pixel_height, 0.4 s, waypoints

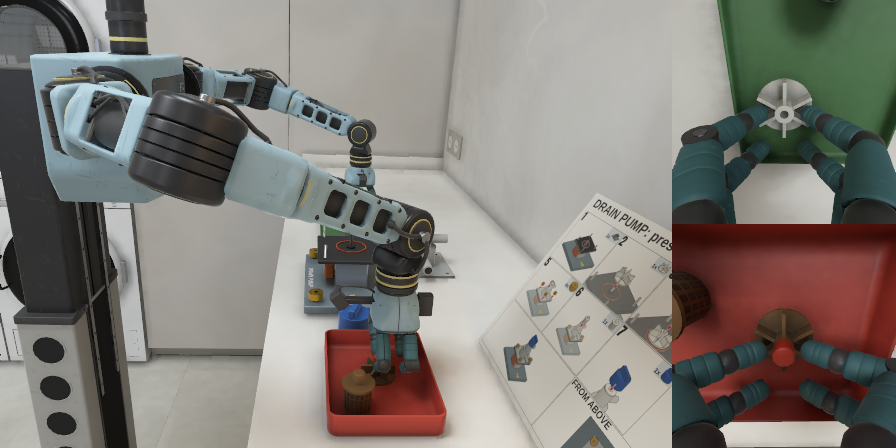R 95 447 629, 0 100 0, -4 0 100, 23, tips 19 -20 109, 19 20 109, -19 20 109, -19 -20 109. L 77 438 1332, 0 100 0, -100 0 -4, 27, tips 18 22 131, 19 -21 131, -19 -21 131, -19 22 131. Base. Camera 463, 1 34 94, 100 -4 0

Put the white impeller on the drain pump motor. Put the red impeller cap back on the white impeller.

R389367016500500500484t500508500i500492500m500492500r500508500 L357211026500500500476t500492500i500508500m500507500r500492500 B500500500
